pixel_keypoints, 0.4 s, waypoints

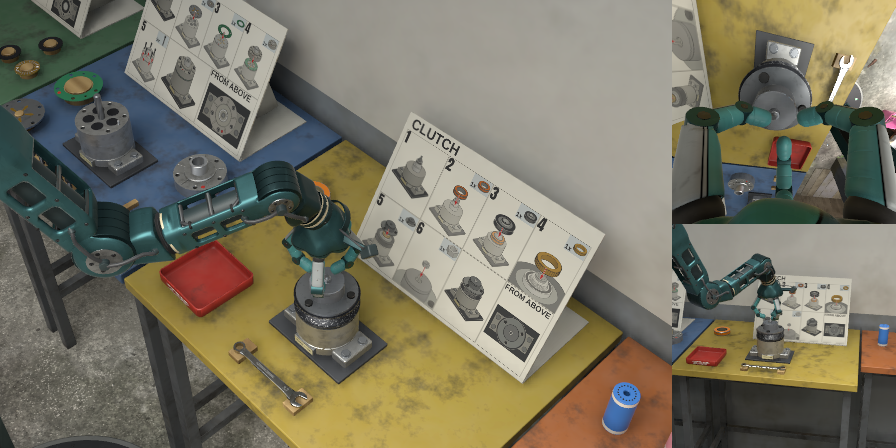R -24 88 1562, -1 69 72, -91 30 -30, 33, tips 0 -25 136, 22 13 136, -21 12 136. Camera 2177, 0 -69 -72

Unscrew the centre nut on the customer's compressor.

R490501509506567508474582509t500501500i499500500m500500500
